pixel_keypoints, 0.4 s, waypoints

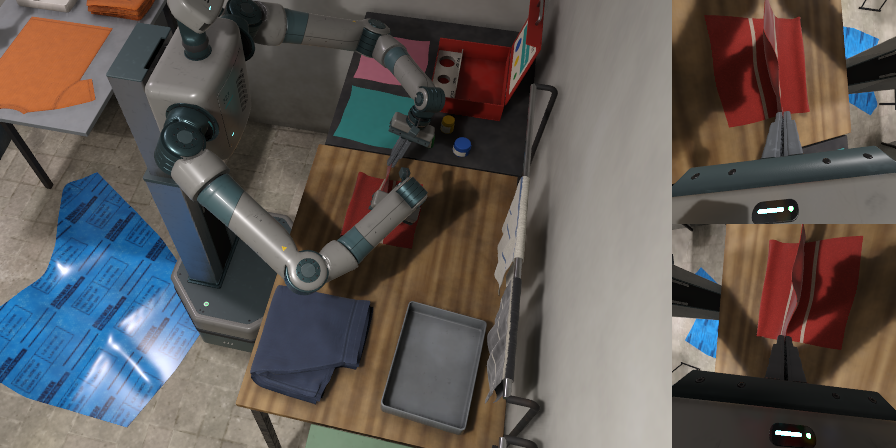R 124 -6 1824, -26 27 93, 92 35 15, 2. L 176 -195 1944, -35 61 71, -92 -35 -15, 2. Base. Camera 2436, -2 -54 -84

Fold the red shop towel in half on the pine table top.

R566492513550506513554509512 L583379513561416512570422513 B500500500
